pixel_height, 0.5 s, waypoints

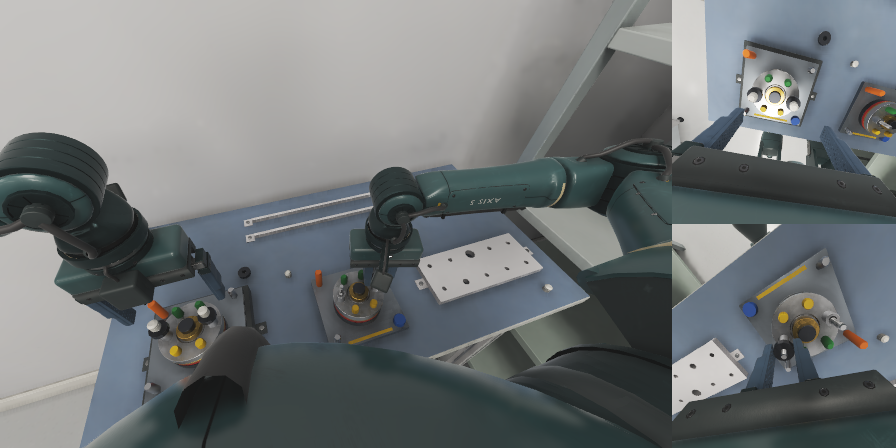R 79 443 261, 0 100 0, -100 0 -1, 26. L -222 341 164, 0 100 0, 95 -1 31, 107. Base. Camera 531, 0 74 67, 100 0 0

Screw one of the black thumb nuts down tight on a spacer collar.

R376277088500621500474 L174301190499500499500 B500500500
